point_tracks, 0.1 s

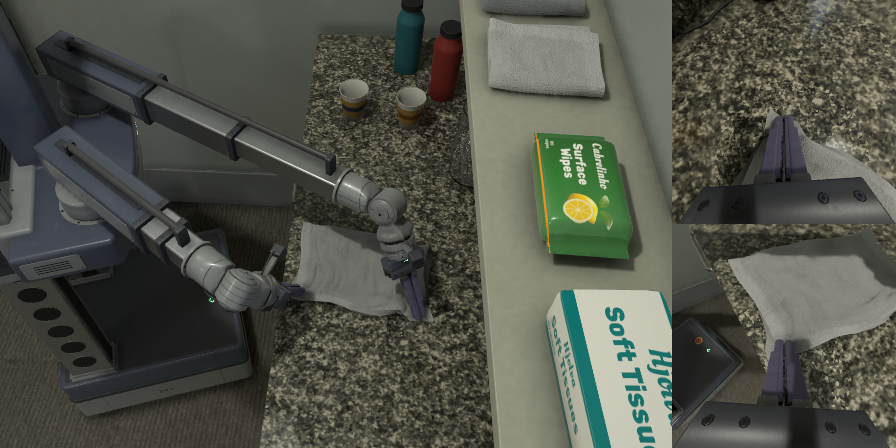R -82 140 1338, 39 10 91, 78 49 -39, 2. L 170 182 1303, 29 90 32, -88 38 -28, 2. Camera 1174, -1 -60 -80
0: (268.5, 288.9, 1.228)
1: (292.3, 286.1, 1.342)
2: (300.1, 291.6, 1.334)
10: (402.5, 259.7, 1.265)
11: (412.9, 313.3, 1.300)
12: (422.0, 308.7, 1.306)

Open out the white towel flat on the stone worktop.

0: (269.3, 289.1, 1.229)
1: (292.2, 285.9, 1.344)
2: (301.4, 292.4, 1.334)
10: (406.2, 260.0, 1.266)
11: (416.0, 313.9, 1.300)
12: (426.7, 308.5, 1.308)
